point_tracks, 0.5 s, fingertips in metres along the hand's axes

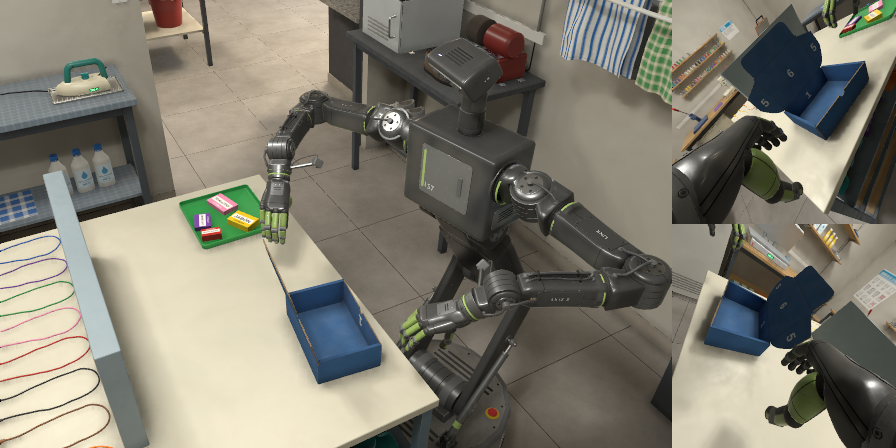R -143 21 1684, -1 89 46, -8 46 -89, 66, tips 15 6 124, 21 87 126, 4 87 125, -12 88 121, -27 89 109. L 195 255 1368, -17 78 61, 98 18 4, 66, tips 15 -6 124, 21 -88 126, 4 -87 125, -13 -88 122, -27 -89 109. Base. Camera 1180, 0 -80 -60
0: (280.4, 190.2, 1.629)
1: (284.2, 223.6, 1.722)
2: (279.3, 238.5, 1.646)
3 thumb: (0.015, 0.006, 0.124)
4 index: (0.021, 0.087, 0.126)
5 middle: (0.004, 0.087, 0.125)
6 ring: (-0.012, 0.088, 0.121)
7 little: (-0.027, 0.089, 0.109)
10: (439.1, 301.3, 1.295)
11: (443.5, 343.2, 1.370)
12: (405.0, 336.4, 1.366)
13 thumb: (0.015, -0.006, 0.124)
14 index: (0.021, -0.088, 0.126)
15 middle: (0.004, -0.087, 0.125)
16 ring: (-0.013, -0.088, 0.122)
17 little: (-0.027, -0.089, 0.109)
base: (0.000, 0.000, 0.000)

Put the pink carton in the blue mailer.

0: (279.8, 189.0, 1.634)
1: (283.7, 222.5, 1.726)
2: (278.8, 237.2, 1.650)
4 index: (0.021, 0.087, 0.125)
6 ring: (-0.012, 0.087, 0.121)
10: (437.8, 298.7, 1.298)
11: (442.4, 340.8, 1.372)
12: (403.9, 334.1, 1.369)
base: (-0.047, -0.085, 0.129)
